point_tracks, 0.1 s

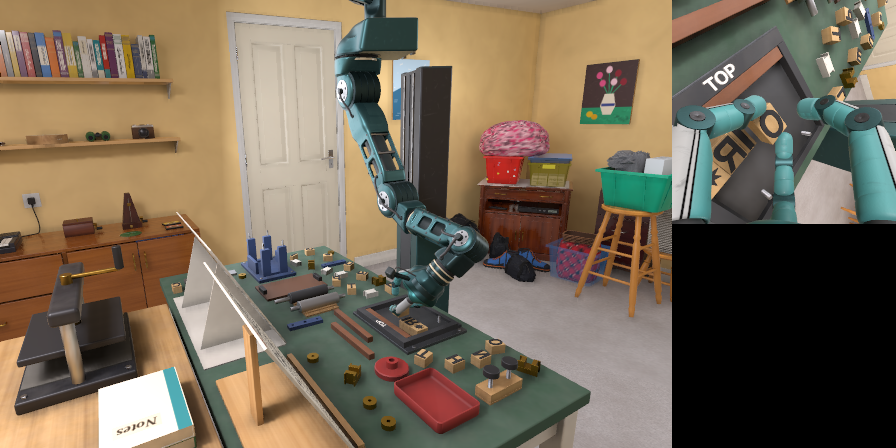R 161 191 1030, -36 46 81, 58 -57 58, 34, tips 0 -28 153, 20 11 151, -23 13 153. Base. Camera 526, -3 -97 -26
0: (425.0, 283.0, 0.932)
1: (393.8, 306.8, 1.014)
2: (404.5, 292.2, 1.045)
3: (0.000, -0.028, 0.153)
4: (0.020, 0.011, 0.151)
5: (-0.023, 0.013, 0.153)
base: (0.000, 0.000, 0.000)

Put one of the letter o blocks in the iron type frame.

0: (423.7, 285.0, 0.934)
1: (395.3, 306.3, 1.021)
2: (402.7, 296.3, 1.042)
3: (0.000, -0.022, 0.151)
4: (0.017, 0.009, 0.150)
5: (-0.017, 0.009, 0.150)
